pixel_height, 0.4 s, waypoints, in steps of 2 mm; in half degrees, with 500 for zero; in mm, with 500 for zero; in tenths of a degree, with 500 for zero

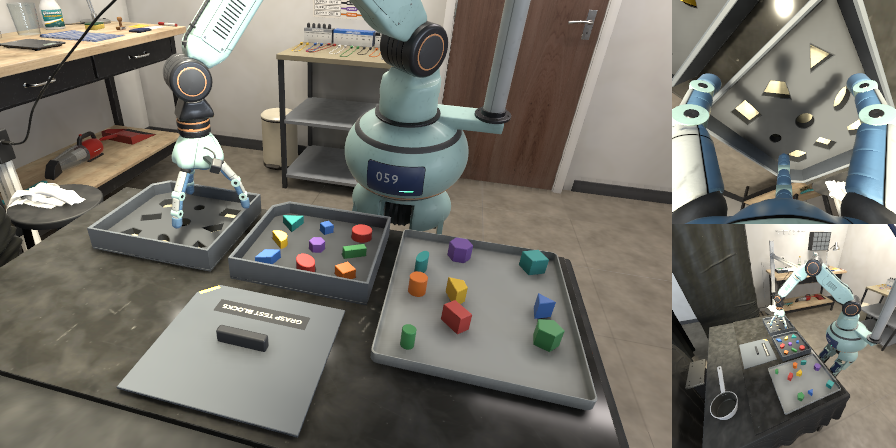R -257 439 810, 0 100 0, -99 0 -11, 142, tips 0 -82 146, 71 41 146, -71 41 147. Base. Camera 1280, 1 51 86, 100 -3 0

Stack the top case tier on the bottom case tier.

R183198417500482501500t500500500i500500500m500500500 B500500500
